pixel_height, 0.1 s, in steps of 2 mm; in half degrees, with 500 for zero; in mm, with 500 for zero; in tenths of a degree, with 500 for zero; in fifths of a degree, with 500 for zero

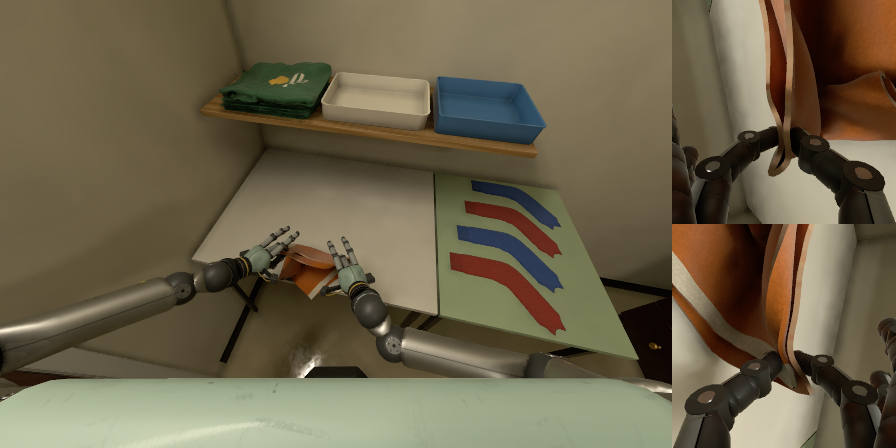R 18 674 352, -27 53 80, -18 -85 50, 2, tips 0 -9 145, 23 77 145, 0 11 147, -23 78 145. L -172 673 395, 55 55 63, -36 84 -41, 1, tips 0 11 146, 23 -88 140, 0 -8 147, -23 -78 145. Base. Head 0 53. Camera 1556, 0 80 61, 100 0 0

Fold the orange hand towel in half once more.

R342255453498500500498t500533478i500501500m500452463r500500500 L283243453499500501499t500466477i500498499m500547461r500500500 B500500500 E499500
